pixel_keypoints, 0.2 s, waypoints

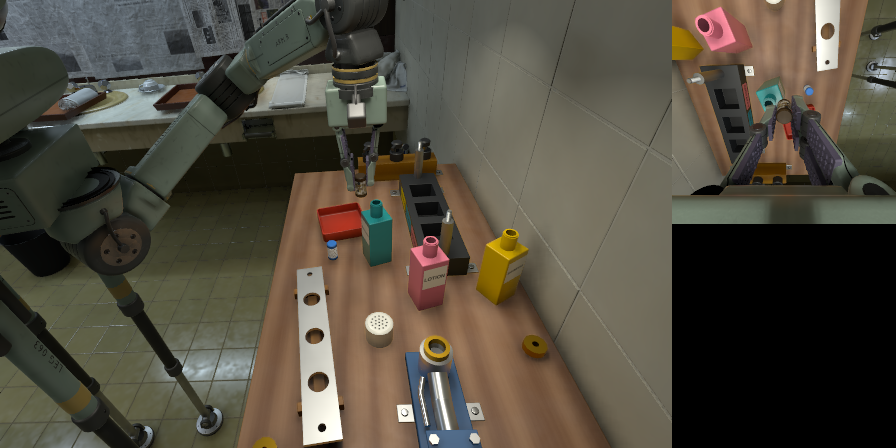R 40 -81 586, 9 80 60, -100 4 9, 18. Camera 482, -8 -80 -60

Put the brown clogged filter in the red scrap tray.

R509310581523411573504412572
